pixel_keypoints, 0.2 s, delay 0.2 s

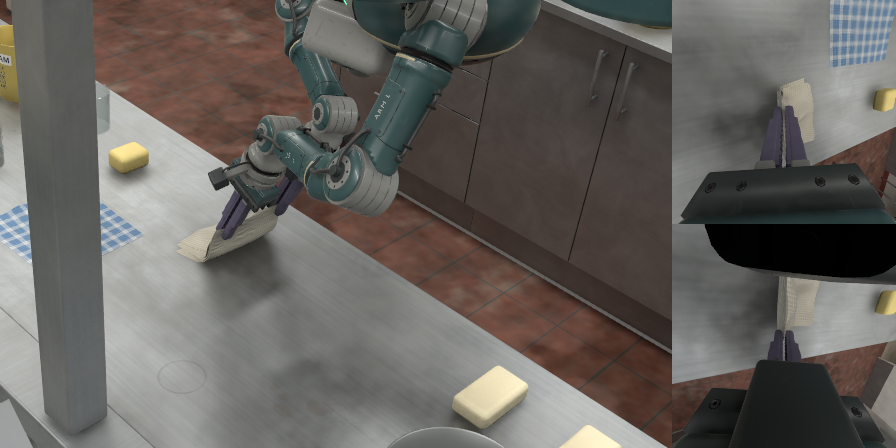R -97 -31 1806, -42 60 68, -60 -74 29, 3. L -179 8 1733, -42 61 67, -60 -74 29, 4. Camera 1077, 9 -82 -56

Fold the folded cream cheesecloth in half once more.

R488452498463526498453507498 L434488497402547497409560498
